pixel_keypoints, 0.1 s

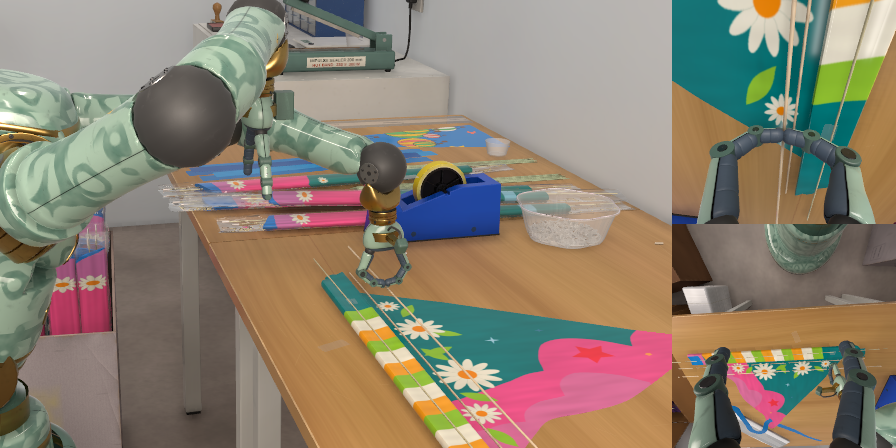R -89 -51 1127, -3 95 32, -29 -32 90, 83, tips 0 -50 96, 0 49 97. L 67 88 1375, 4 94 33, -95 14 -27, 0, tips 0 4 85, 0 -5 85. Camera 1271, 3 -95 -32

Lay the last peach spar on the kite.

R421274500431451500411414500 L545484502541609503554605503t500483482i500523471
